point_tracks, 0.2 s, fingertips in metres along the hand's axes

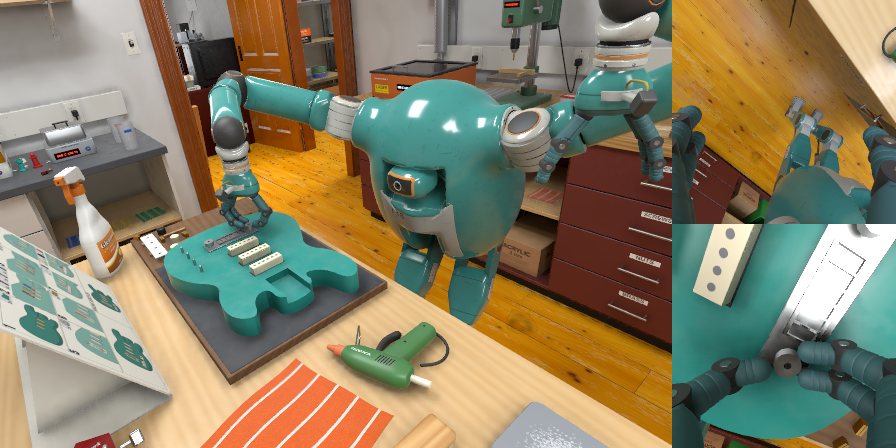R -210 7 1005, 10 88 47, -93 -8 35, 19, tips 0 -18 129, 12 18 131, -12 18 131. L 386 -78 608, 11 87 47, -99 3 16, 126, tips 0 75 145, 12 -74 147, -12 -74 147. Base. Camera 1397, -11 -87 -48
0: (238.9, 180.3, 0.949)
1: (256.1, 226.3, 0.998)
2: (242.4, 225.1, 1.012)
3 thumb: (0.000, -0.018, 0.129)
4 index: (0.012, 0.018, 0.131)
5 middle: (-0.012, 0.018, 0.131)
10: (613.1, 86.8, 0.551)
11: (543.2, 173.1, 0.620)
12: (650.9, 167.6, 0.596)
13 thumb: (0.000, 0.075, 0.145)
14 index: (0.012, -0.074, 0.147)
15 middle: (-0.012, -0.074, 0.147)
base: (0.000, 0.000, 0.000)

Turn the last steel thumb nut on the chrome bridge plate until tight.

0: (238.8, 180.3, 0.949)
1: (257.0, 224.3, 1.008)
2: (241.4, 226.7, 1.005)
3 thumb: (0.000, -0.017, 0.129)
5 middle: (-0.012, 0.017, 0.131)
10: (613.1, 86.7, 0.551)
11: (543.2, 173.0, 0.620)
12: (650.9, 167.5, 0.596)
